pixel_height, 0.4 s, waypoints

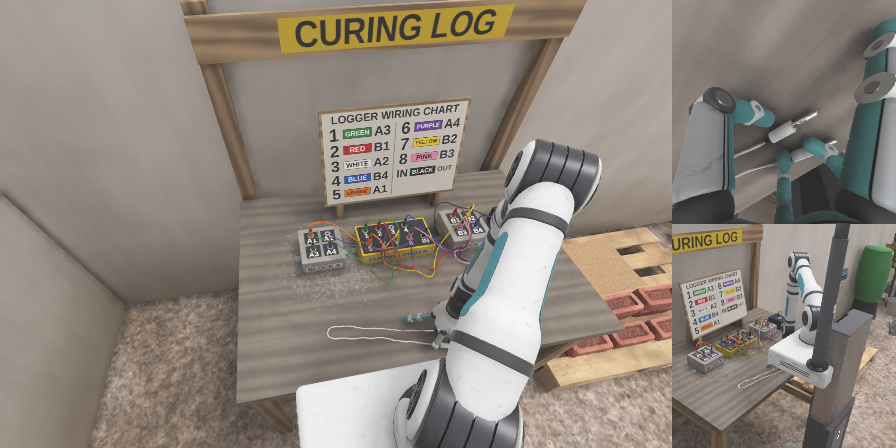R 327 971 379, -2 100 -3, -2 -3 -100, 47, tips 0 -31 134, 113 -37 129, 19 26 134, -19 26 134, -111 -36 131. Base. Camera 976, 0 76 65, 100 0 0

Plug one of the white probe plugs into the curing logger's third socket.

R440332000505500497481t500507499i500500500m493491499r506491499l498499498 B500500500
